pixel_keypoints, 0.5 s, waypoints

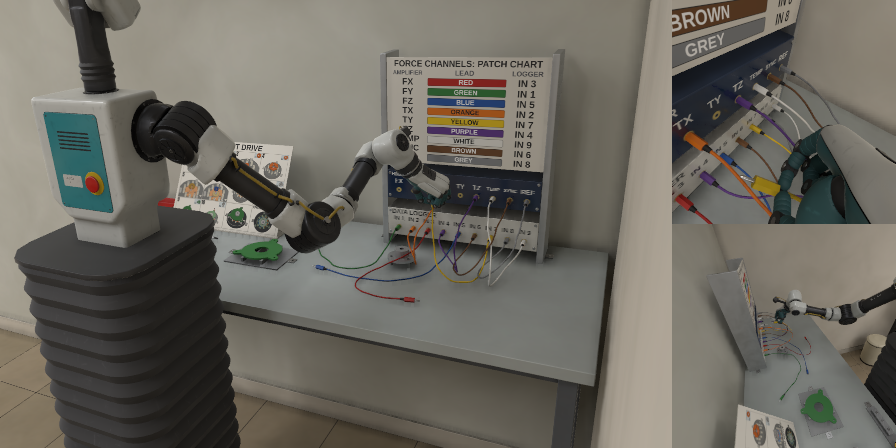R 256 -49 1597, 8 72 69, 98 9 -20, 0, tips 17 35 106, 20 50 107, 6 45 63, -10 43 56, -22 42 51. Base. Camera 736, -5 -93 -36

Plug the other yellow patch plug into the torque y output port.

R614418526611466527620469523t501508496i500493496m500499500r500500500l501499500 B500500500
